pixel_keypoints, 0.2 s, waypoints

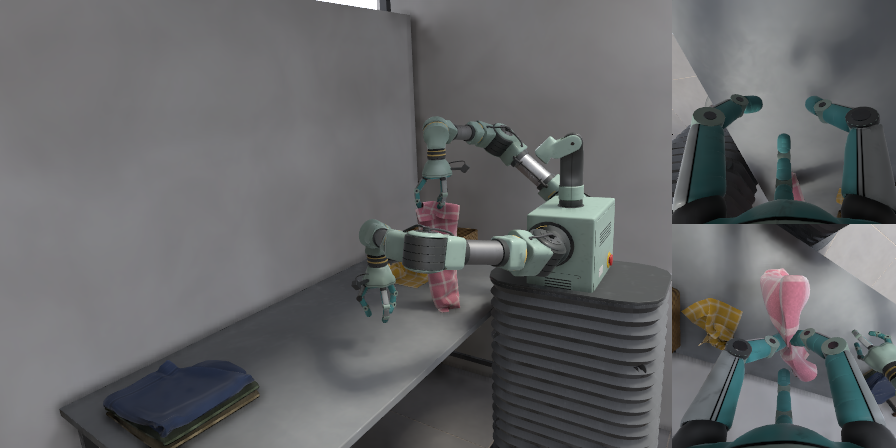R 336 -65 1606, 8 97 23, -68 22 -69, 34, tips 0 -4 144, 10 8 146, -50 29 147. L 132 260 1424, 9 97 23, -94 0 33, 56, tips 0 36 147, 31 -18 146, -31 -18 147. Base. Camera 1492, -8 -97 -24

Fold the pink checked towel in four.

R593420510596472508591475514t500507497i488491493m500501500 Li500500500m500500500 B500500500
